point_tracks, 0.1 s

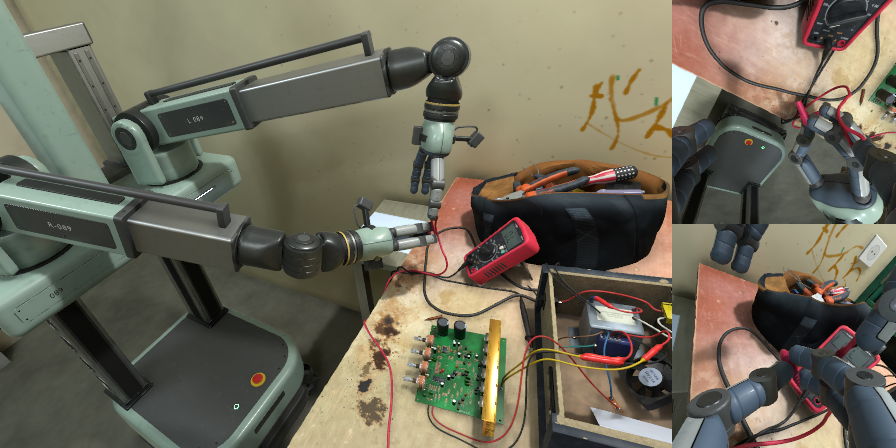R 164 20 715, 89 -13 44, 42 -13 -90, 0, tips 0 -1 143, 12 12 148, -12 19 149. L 172 -50 717, -6 90 42, -2 42 -91, 110, tips 0 65 146, 12 -63 147, -12 -63 147. Camera 1288, -17 -81 -56
0: (367.2, 242.9, 0.662)
1: (417.9, 233.8, 0.723)
2: (424.5, 232.7, 0.706)
3: (0.000, -0.001, 0.143)
4: (0.012, 0.012, 0.148)
5: (-0.012, 0.019, 0.149)
10: (436.0, 133.8, 0.667)
11: (432.2, 210.4, 0.658)
12: (418.9, 185.7, 0.776)
13: (0.000, 0.065, 0.146)
14: (0.012, -0.063, 0.147)
15: (-0.012, -0.063, 0.147)

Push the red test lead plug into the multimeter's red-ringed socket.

0: (367.6, 246.9, 0.671)
1: (418.4, 237.7, 0.730)
2: (424.8, 236.7, 0.712)
3: (0.000, 0.017, 0.132)
4: (0.012, -0.012, 0.137)
5: (-0.012, -0.012, 0.136)
10: (432.4, 131.3, 0.678)
11: (431.2, 205.7, 0.647)
12: (412.0, 187.5, 0.782)
13: (0.000, 0.075, 0.141)
15: (-0.012, -0.063, 0.146)
